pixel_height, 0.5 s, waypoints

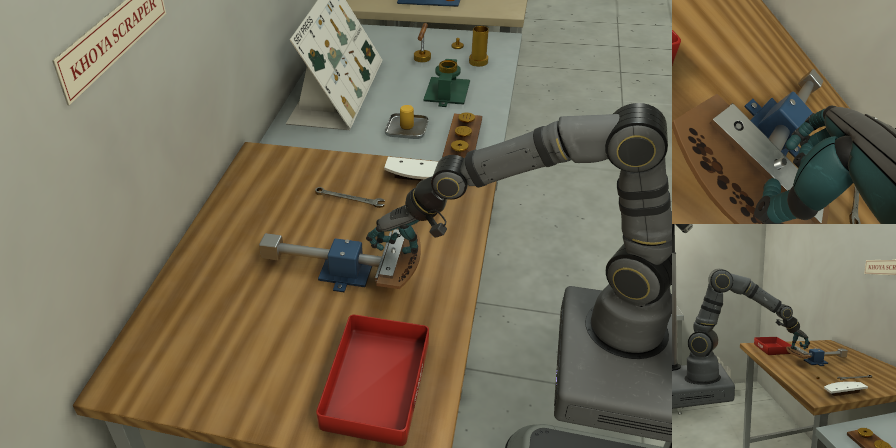R 54 954 1064, 0 100 0, -96 0 26, 23, tips 13 15 91, 13 64 92, 5 36 62. Base. Camera 1023, -4 63 77, 100 6 0

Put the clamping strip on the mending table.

R392253063500500500493t501505500i501495500m500500500 B500500500
